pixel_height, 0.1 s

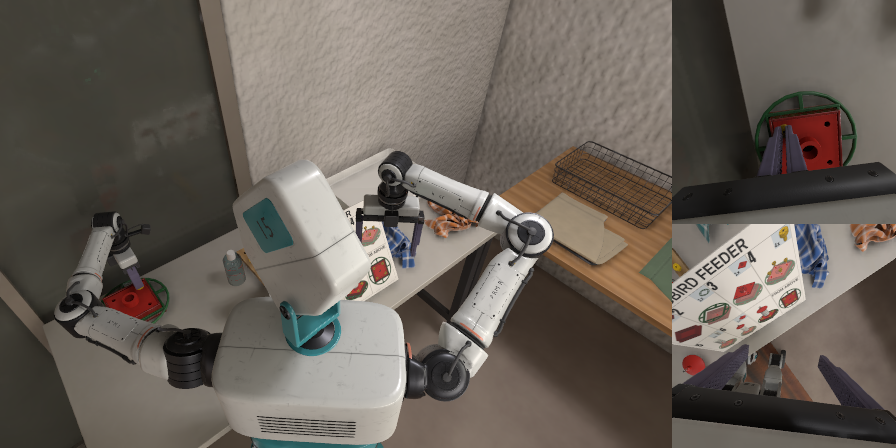R 129 821 765, 0 100 0, 100 0 -6, 128. L -624 1065 849, 0 100 0, 63 0 -77, 7. Base. Camera 1120, 0 69 72, 100 0 0

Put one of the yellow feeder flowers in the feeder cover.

R385248299500500500500 L137282055499500500501 B500500500
